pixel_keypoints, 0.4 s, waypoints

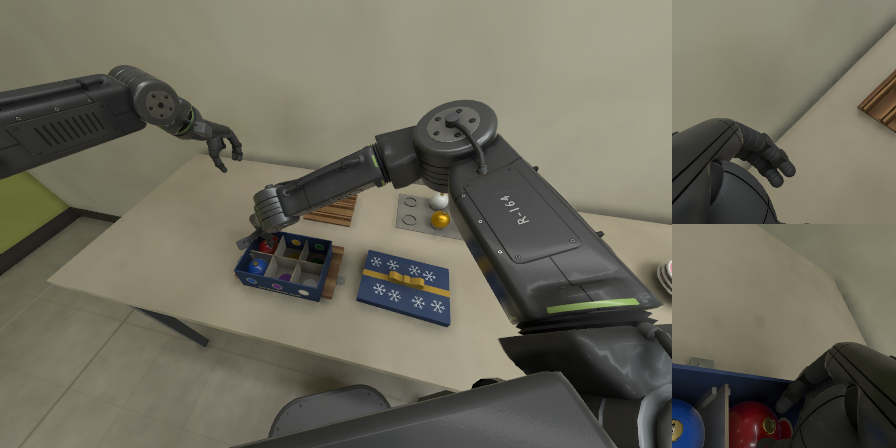R -179 40 579, 0 66 75, -65 -57 50, 14, tips 12 21 104, 13 58 106, 6 37 59, -8 34 54, -18 33 49. L -254 -148 538, 0 66 75, -29 72 -63, 38, tips 13 -14 104, 20 -64 105, 5 -64 105, -8 -34 56, -18 -33 50. Base. Camera 527, 0 -66 -75

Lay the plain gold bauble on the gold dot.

R417465480434523480425509487t500499500i500500500m499500502r500499501l500500501 L373329500386418496402396504t500500500i500500500m500501500r500500501l500500500 B500500500
